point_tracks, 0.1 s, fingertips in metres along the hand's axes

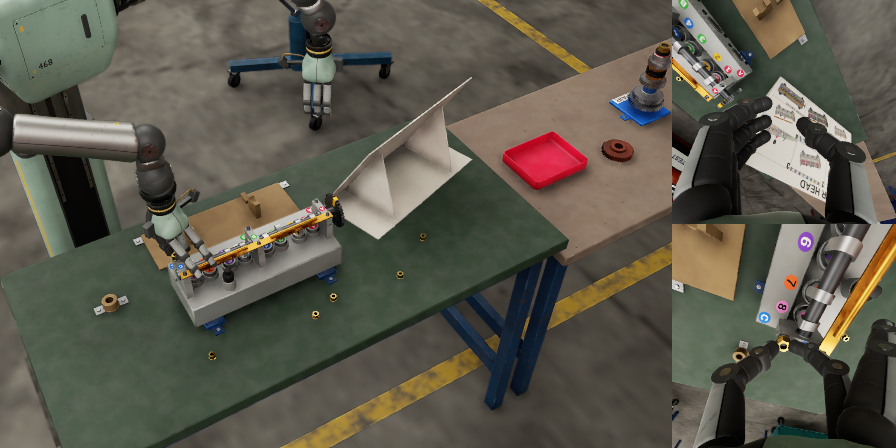R -363 65 1717, 1 69 72, 82 40 -40, 9, tips 0 -14 144, 23 96 135, 0 12 146, -23 99 132. L -38 -288 1845, 0 71 71, 14 -70 70, 28, tips 0 24 145, 23 -22 146, 0 -22 146, -23 -23 147. Base. Camera 1438, 0 -70 -72
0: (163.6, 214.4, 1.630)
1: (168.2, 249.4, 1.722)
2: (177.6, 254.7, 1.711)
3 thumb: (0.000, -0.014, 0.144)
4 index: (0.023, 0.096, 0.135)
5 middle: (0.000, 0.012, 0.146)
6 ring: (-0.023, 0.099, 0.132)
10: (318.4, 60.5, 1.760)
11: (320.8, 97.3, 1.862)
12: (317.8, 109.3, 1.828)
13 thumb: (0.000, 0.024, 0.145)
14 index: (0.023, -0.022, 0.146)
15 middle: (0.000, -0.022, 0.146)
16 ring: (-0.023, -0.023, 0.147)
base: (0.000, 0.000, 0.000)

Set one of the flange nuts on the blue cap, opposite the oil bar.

0: (163.5, 214.3, 1.629)
1: (169.5, 250.2, 1.719)
2: (176.1, 253.9, 1.712)
3 thumb: (0.000, -0.003, 0.140)
4 index: (0.023, 0.098, 0.134)
5 middle: (0.000, -0.004, 0.139)
6 ring: (-0.023, 0.100, 0.131)
10: (318.2, 60.5, 1.760)
11: (320.7, 97.3, 1.862)
12: (317.6, 109.3, 1.828)
13 thumb: (0.000, 0.024, 0.144)
15 middle: (0.000, -0.023, 0.146)
